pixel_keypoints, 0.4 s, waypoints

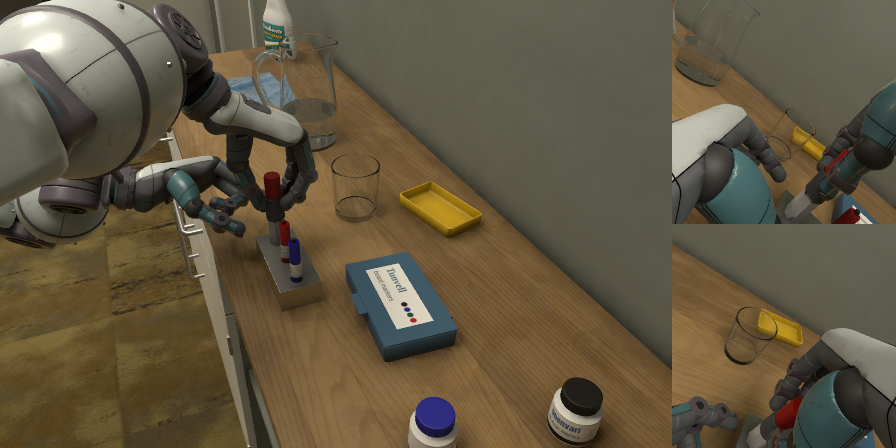R -90 -42 811, 2 82 57, 96 -17 21, 17, tips 22 38 153, 34 76 155, 9 74 154. L -133 -15 853, 83 55 -14, -46 52 -72, 27, tips 22 -25 153, 22 -90 154, 8 -54 93. Base. Camera 556, -2 -81 -58

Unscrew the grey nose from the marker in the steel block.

R429339497424461492449448505t500499500i500501500m500501500 L348420500403495503419473498t500500500i500499500m500500500 B501500500
